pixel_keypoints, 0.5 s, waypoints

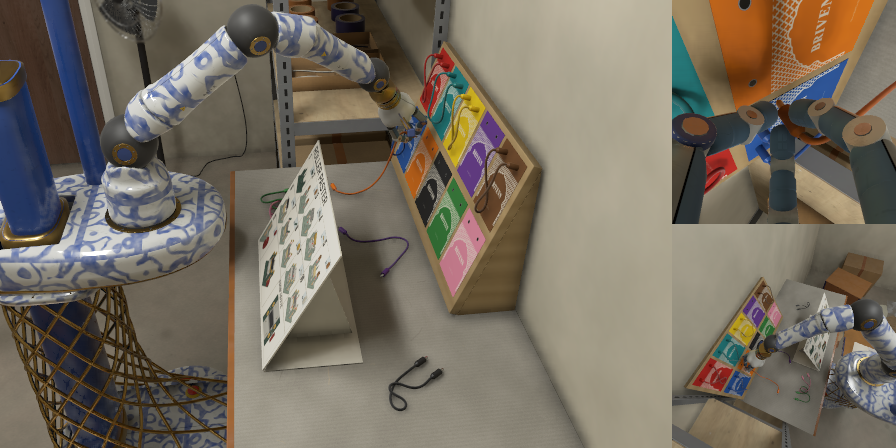R 188 -232 1691, 42 38 82, -90 10 42, 9, tips 0 -14 146, 12 6 148, -10 5 149. Base. Camera 963, -1 -82 -57

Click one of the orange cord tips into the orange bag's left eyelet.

R557323500577359501570361499t500501500i491500497m510498495 B500500500
